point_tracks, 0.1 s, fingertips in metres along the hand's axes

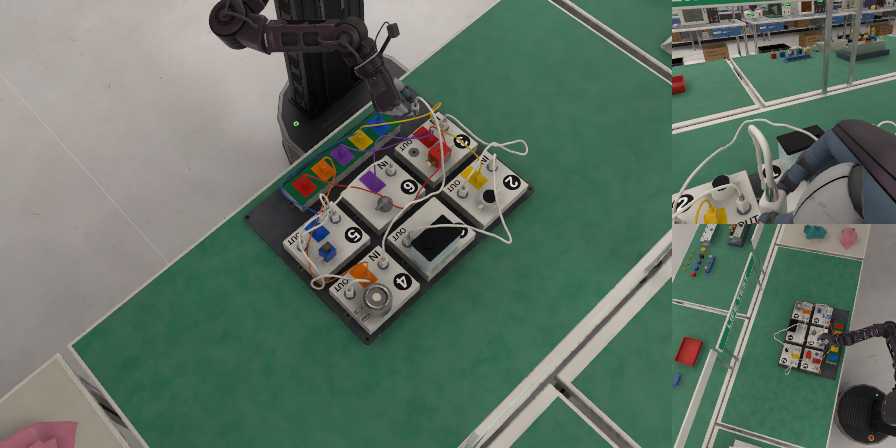R 163 -244 1498, 72 31 63, 1 90 -44, 4, tips 13 28 104, 13 50 105, 5 38 53, -9 36 47, -19 35 43. Base. Camera 1486, -5 -44 -90
0: (373.5, 82.2, 1.423)
1: (412.2, 102.1, 1.503)
2: (412.8, 111.4, 1.493)
3 thumb: (0.013, 0.028, 0.104)
4 index: (0.013, 0.050, 0.105)
5 middle: (0.005, 0.038, 0.053)
6 ring: (-0.009, 0.036, 0.047)
7 little: (-0.019, 0.035, 0.043)
base: (0.000, 0.000, 0.000)

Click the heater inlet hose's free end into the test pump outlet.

0: (377.3, 88.6, 1.490)
1: (415.0, 114.4, 1.562)
2: (413.6, 121.9, 1.553)
3 thumb: (0.015, 0.048, 0.097)
4 index: (0.017, 0.031, 0.097)
5 middle: (0.005, 0.037, 0.053)
6 ring: (-0.009, 0.035, 0.047)
7 little: (-0.018, 0.035, 0.043)
